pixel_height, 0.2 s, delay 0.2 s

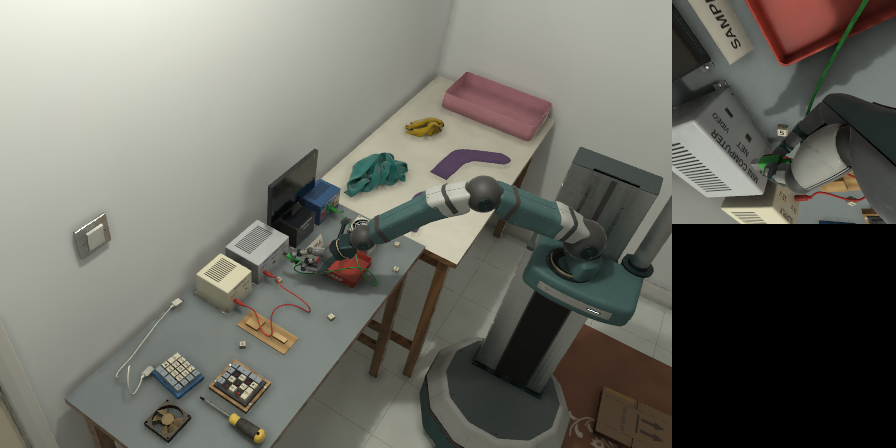R 7 1291 1233, -98 11 14, 9 99 -13, 1, tips 16 34 124, 16 56 125, 7 45 63. Base. Camera 1388, 7 68 73, 99 -10 0

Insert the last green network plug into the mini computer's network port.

R287266045500501504499t501511496i502488496m500500500 B500500500
